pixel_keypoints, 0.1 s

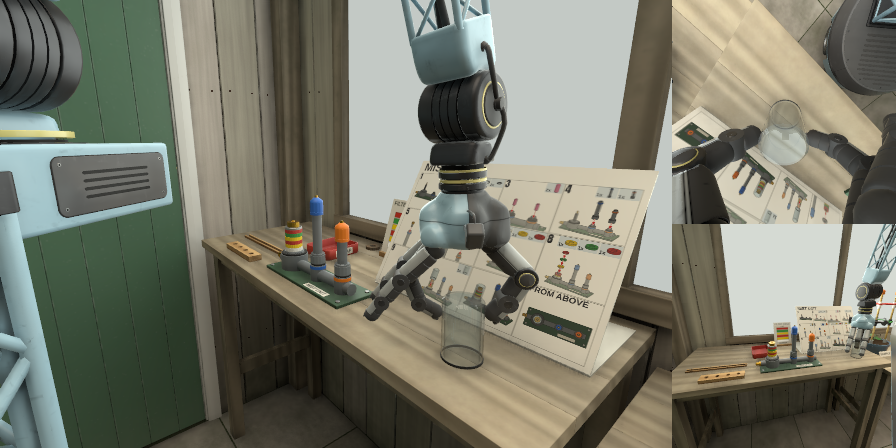R 179 127 504, 8 98 21, -97 2 26, 55, tips 0 -40 163, 30 124 157, 0 38 164, -30 124 157. Camera 312, -1 -97 -23

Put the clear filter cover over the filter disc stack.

R625509500647633504604631496t500503505i500495505m500491500r500493506
